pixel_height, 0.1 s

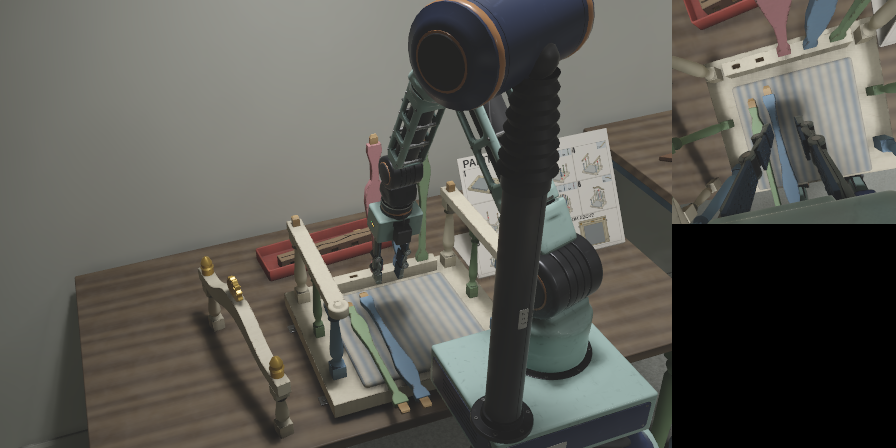R 63 1022 1329, -8 98 17, 94 2 34, 38. Base. Camera 1169, -3 56 83, 100 5 0

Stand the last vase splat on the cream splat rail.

R389284129483500494500
